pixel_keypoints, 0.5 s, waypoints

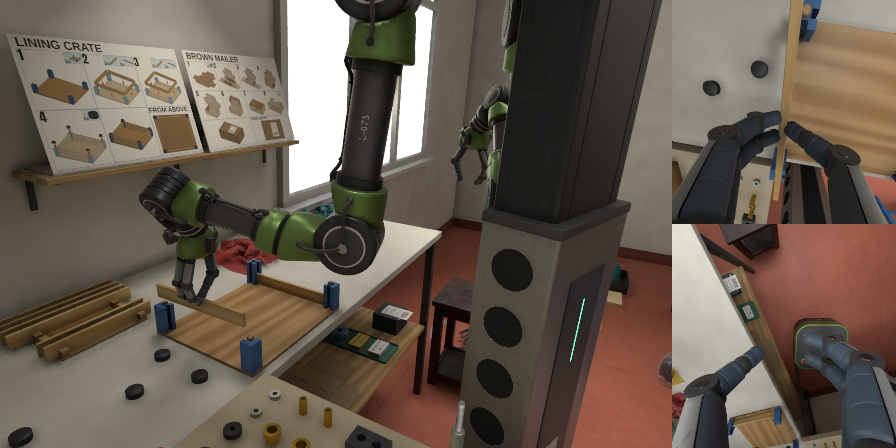R 405 -141 1298, -2 95 31, 70 24 -68, 44, tips 0 -31 146, 12 30 146, -12 30 146. L -286 149 889, -7 97 24, 47 -18 86, 2, tips 0 9 144, 12 -10 146, -12 -10 146. Base. Camera 553, 2 -95 -31

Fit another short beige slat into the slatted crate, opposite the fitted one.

R636370500620427502642433498t500500500i500501500m500501500 L367530501370610497364614503t500478488i500524487m500524487 B500500500
